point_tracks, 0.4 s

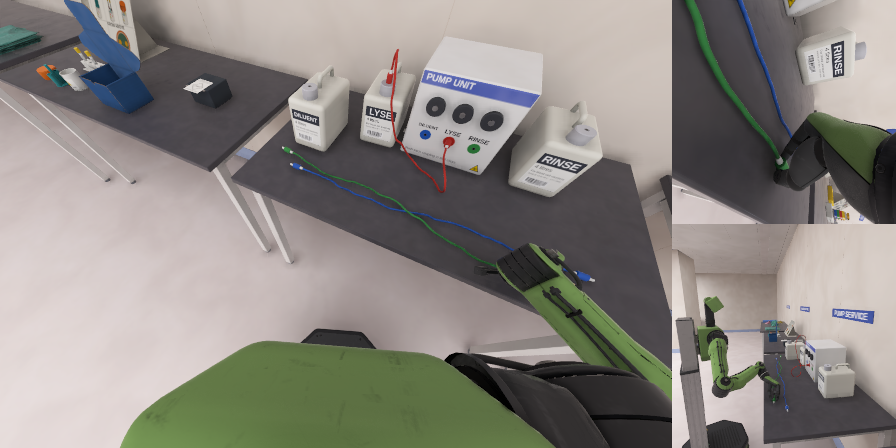R 495 143 542, 54 71 44, 57 -70 43, 5, tips 14 34 124, 15 65 126, 7 44 74, -10 40 66. Base. Head 4 58. Camera 548, 0 -53 -85
0: (531.8, 249.3, 0.489)
1: (538.4, 286.4, 0.537)
2: (540.2, 277.9, 0.548)
3: (0.014, 0.034, 0.124)
4: (0.015, 0.065, 0.126)
5: (0.007, 0.044, 0.074)
6: (-0.010, 0.040, 0.066)
base: (0.000, 0.000, 0.000)
head: (0.071, 1.010)

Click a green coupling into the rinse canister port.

0: (531.3, 250.0, 0.491)
1: (537.9, 286.2, 0.539)
2: (539.4, 279.6, 0.548)
3: (0.019, 0.068, 0.108)
4: (0.022, 0.028, 0.108)
5: (0.007, 0.044, 0.069)
6: (-0.010, 0.040, 0.061)
